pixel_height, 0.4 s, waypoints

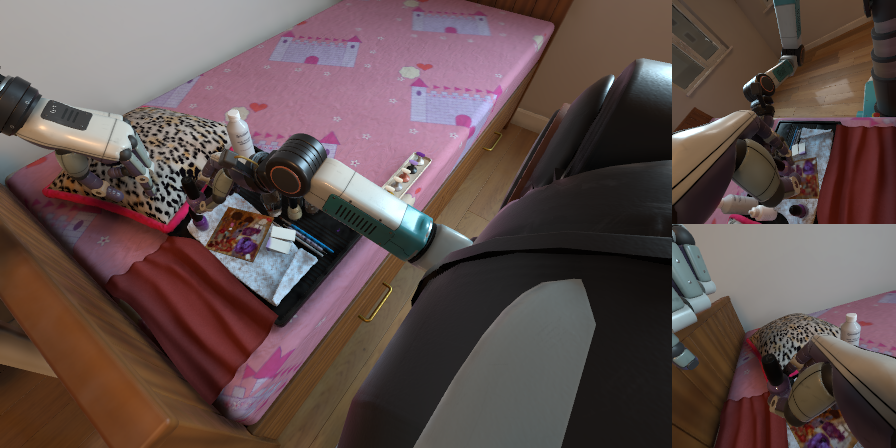R -244 434 372, -71 63 -32, -42 0 91, 6, tips 16 28 122, 17 67 123, 7 33 70, -8 29 64, -17 31 56. L -288 339 306, 2 100 1, -98 2 -17, 14, tips 16 -24 121, 15 -69 123, 6 -36 86, -9 -31 78, -18 -32 70. Camera 615, 0 81 59, 100 0 0

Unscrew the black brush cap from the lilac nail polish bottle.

R167228188500500500494t503522492i502478494m500500500r500500499l501500501 L125192289499525502486t500492498i501506499m500501498r500500497l501501498
